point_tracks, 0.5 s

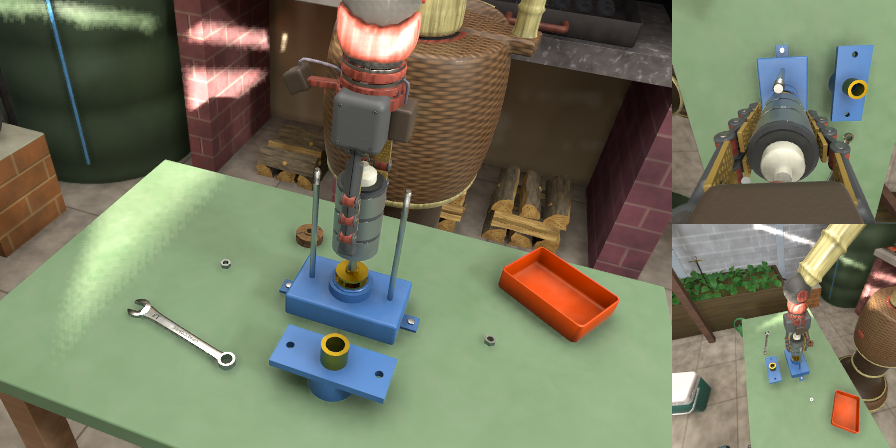R 25 -2 658, -6 78 62, -33 57 -75, 56. Camera 547, 6 -78 -62
0: (365.5, 133.0, 0.583)
1: (365.1, 204.3, 0.686)
2: (345.9, 240.8, 0.629)

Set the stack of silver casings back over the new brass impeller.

0: (364.7, 141.3, 0.589)
1: (363.3, 212.9, 0.689)
2: (346.7, 244.9, 0.639)
